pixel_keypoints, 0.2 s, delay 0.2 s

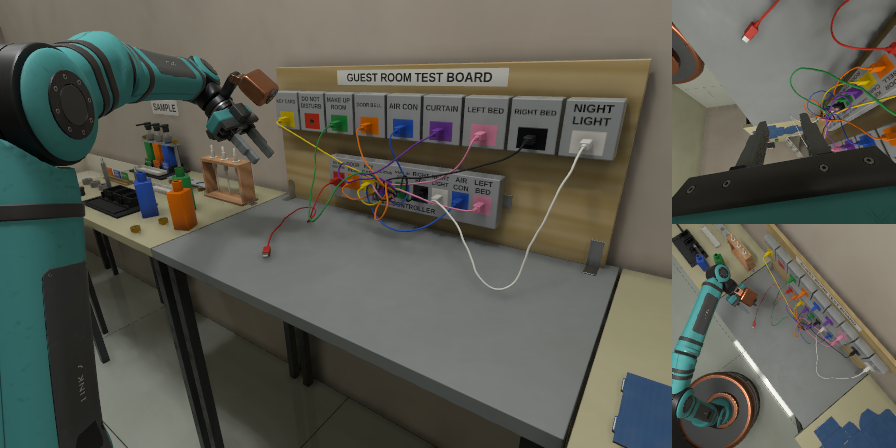R -169 -156 931, 66 75 -2, 46 -38 80, 44. Camera 446, -5 -92 -39

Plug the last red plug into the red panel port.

R395371535406440521430430506
